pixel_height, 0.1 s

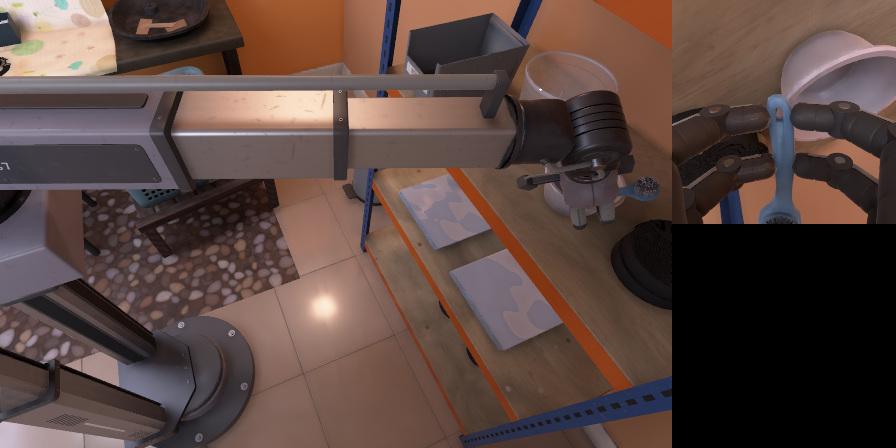R 424 503 388, 52 82 24, -1 -27 96, 11, tips 18 -15 130, 18 12 130, -18 13 130, -18 -13 130. Camera 601, 0 83 55, 100 0 0

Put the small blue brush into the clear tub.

R586179114521520498489t500503499i500494497m500493497r500507497
